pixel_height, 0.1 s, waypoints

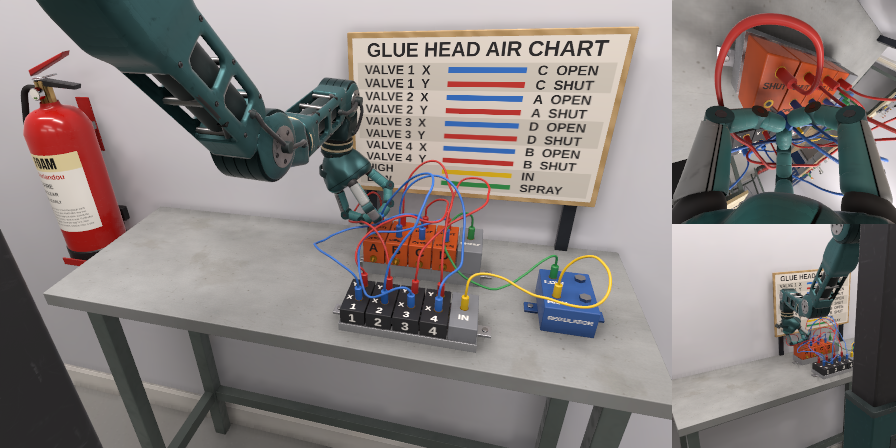R 62 425 772, 52 81 -26, 73 -59 -36, 7, tips 0 -8 131, 12 7 136, -12 7 136. Base. Camera 534, -3 48 87, 100 5 0

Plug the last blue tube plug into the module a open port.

R379220109500500500493t500500501i490494493m511494493 B500500500
